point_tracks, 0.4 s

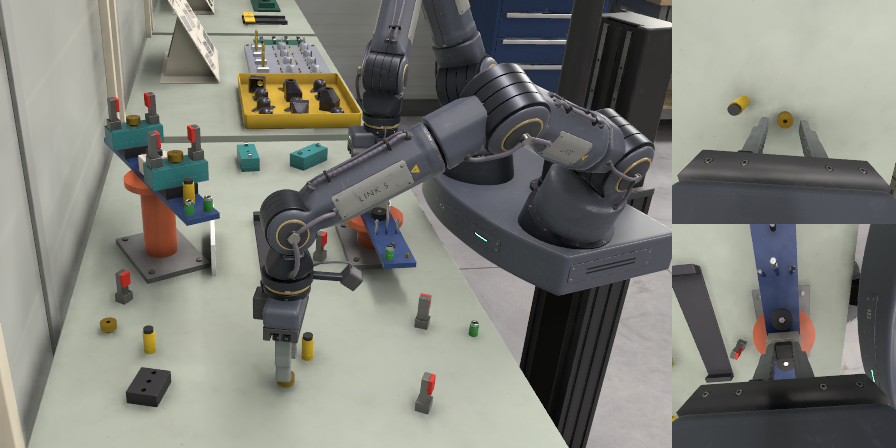R 76 -66 1377, -4 89 45, 99 -4 17, 23. L -71 196 1037, -4 89 45, -10 44 -89, 44. Base. Camera 1536, 4 -89 -45
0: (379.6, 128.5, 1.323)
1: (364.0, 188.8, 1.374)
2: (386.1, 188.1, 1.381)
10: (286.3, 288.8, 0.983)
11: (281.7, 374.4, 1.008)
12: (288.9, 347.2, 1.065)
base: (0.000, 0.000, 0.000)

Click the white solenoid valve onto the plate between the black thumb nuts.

0: (379.3, 127.7, 1.322)
1: (361.1, 188.2, 1.372)
2: (388.7, 187.3, 1.381)
10: (286.2, 289.0, 0.983)
11: (281.6, 374.6, 1.008)
12: (288.8, 347.3, 1.065)
